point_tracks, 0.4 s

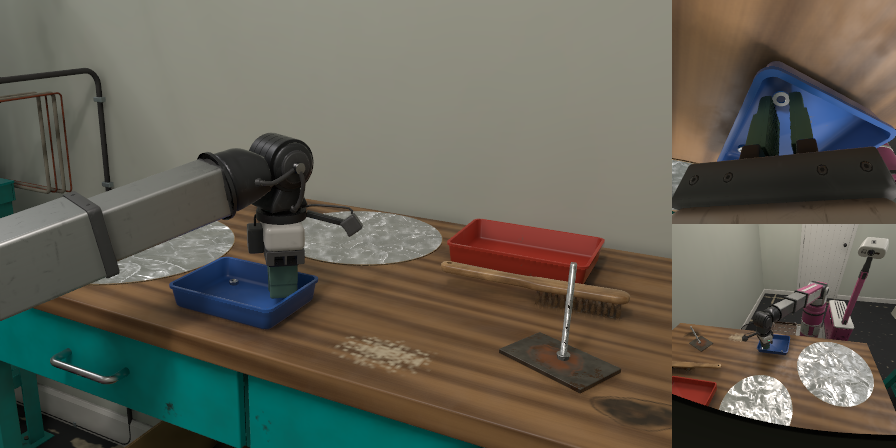R -77 89 1044, -1 95 31, 18 31 -93, 14. Camera 436, 1 -95 -31
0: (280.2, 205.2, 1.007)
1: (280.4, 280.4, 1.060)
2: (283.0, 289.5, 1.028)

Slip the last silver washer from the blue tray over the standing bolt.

0: (297.4, 168.7, 0.958)
1: (307.7, 247.1, 1.015)
2: (310.0, 255.1, 0.989)
